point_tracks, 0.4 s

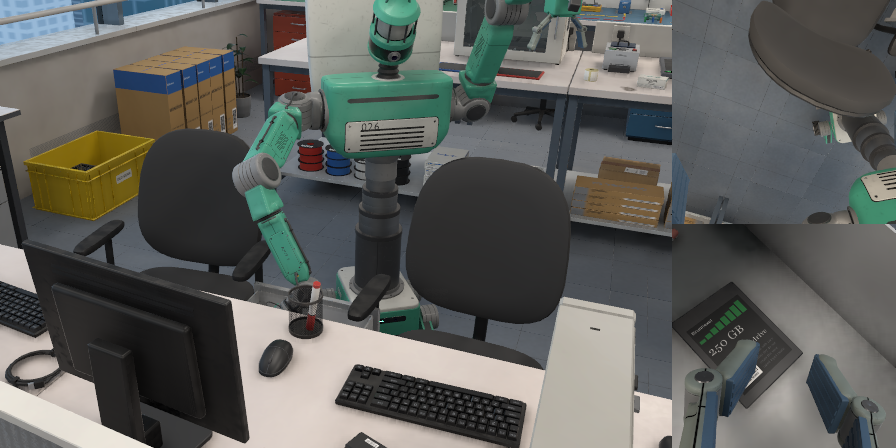R -223 337 1864, -68 72 16, -24 -43 87, 36. L 546 -433 1699, -1 90 43, -98 9 -20, 116. Base. Camera 1171, 1 -90 -43
0: (282.5, 316.5, 1.845)
1: (254.4, 353.3, 1.840)
2: (251.5, 341.4, 1.888)
10: (563.1, -3.0, 1.647)
11: (530.6, 48.8, 1.685)
12: (580.7, 46.6, 1.712)
base: (0.000, 0.000, 0.000)

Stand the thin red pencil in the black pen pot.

0: (283.0, 315.9, 1.845)
1: (255.0, 352.7, 1.840)
2: (252.1, 340.8, 1.888)
10: (564.2, -2.8, 1.648)
11: (531.7, 48.9, 1.686)
12: (581.7, 46.8, 1.714)
base: (0.002, -0.004, 0.014)
